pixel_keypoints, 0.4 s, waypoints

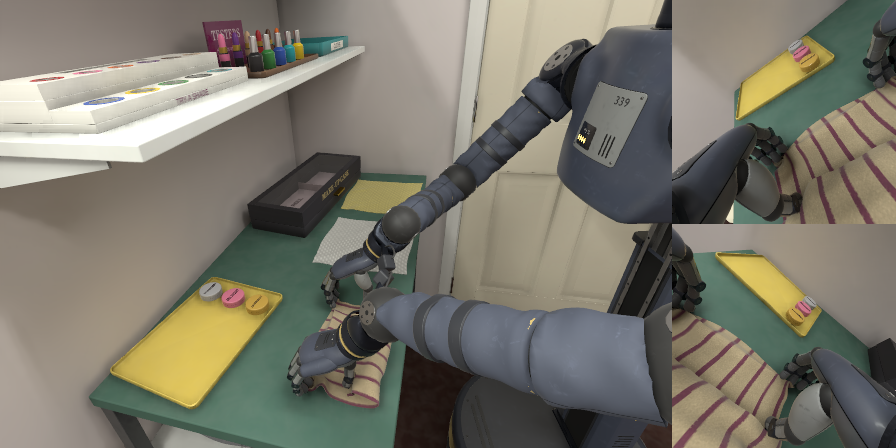R 28 173 785, 4 89 46, -98 -6 21, 52, tips 15 14 125, 21 81 126, 4 80 125, -13 81 122, -28 83 110. L -15 269 626, 7 84 54, 96 8 -25, 54, tips 15 -13 125, 21 -86 124, 4 -79 125, -13 -81 122, -28 -82 109. Base. Camera 1021, -6 -86 -50

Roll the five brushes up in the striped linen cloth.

R508547501527618503492613503t500500500i500499500m500500500r500500500l500500500 L482656504507732502470720501t500500500i500505501m500498500r500500500l500501500
